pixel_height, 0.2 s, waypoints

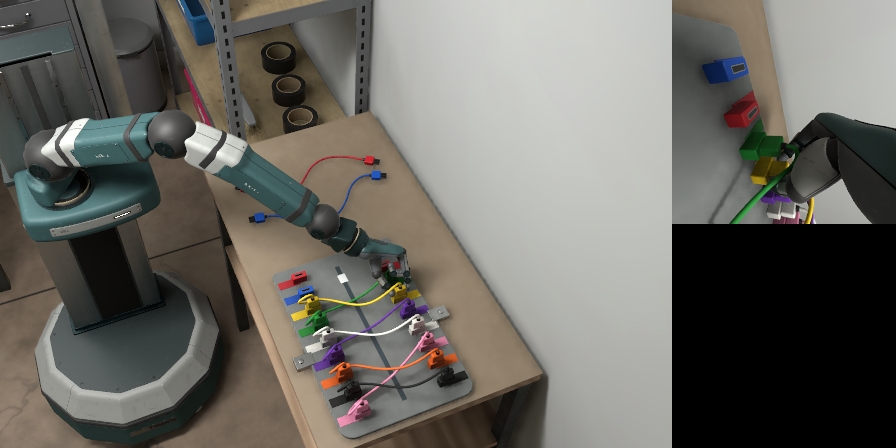R 135 1387 991, 32 77 -55, 92 -11 38, 10, tips 12 30 124, 15 64 126, 6 45 62. Base. Camera 1434, 0 76 65, 100 0 0

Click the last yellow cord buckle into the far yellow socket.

R398291033500500502490t505525492i505473489m500500500 B500500500
